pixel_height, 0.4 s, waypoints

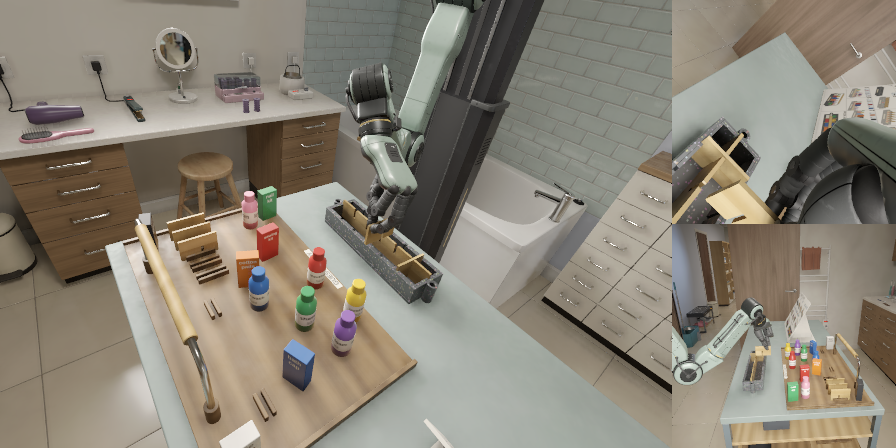R 131 395 535, -19 97 -17, 58 -3 -81, 0, tips 20 46 149, 31 65 150, 9 66 150, -14 52 67. Base. Camera 527, 7 61 79, 99 -12 0

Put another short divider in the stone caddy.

R396224125500500499500t502514495i498493497m499493497r500500500 B500500500
